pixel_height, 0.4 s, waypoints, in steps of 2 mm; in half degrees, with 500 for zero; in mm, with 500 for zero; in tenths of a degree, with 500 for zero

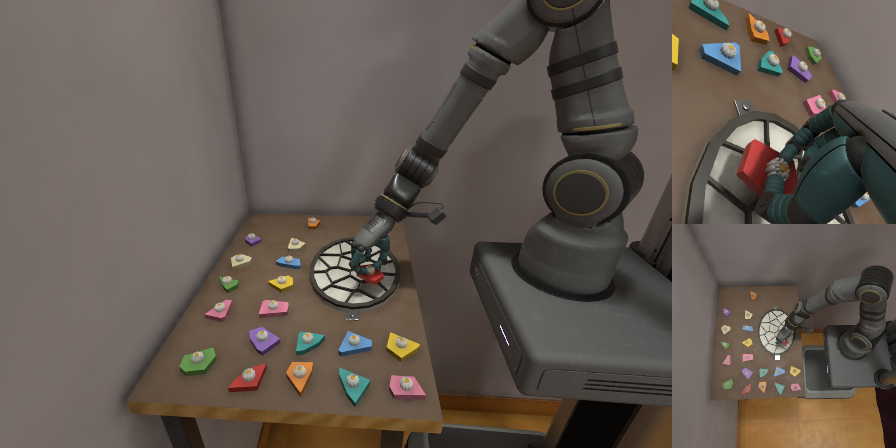R 58 395 548, 0 100 0, -88 0 -48, 6, tips 14 24 91, 15 50 92, 6 37 57. Base. Camera 1289, -1 47 88, 100 1 0

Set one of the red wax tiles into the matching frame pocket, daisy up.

R371279440499495499496t500503499i500497499m500500500 B500500500
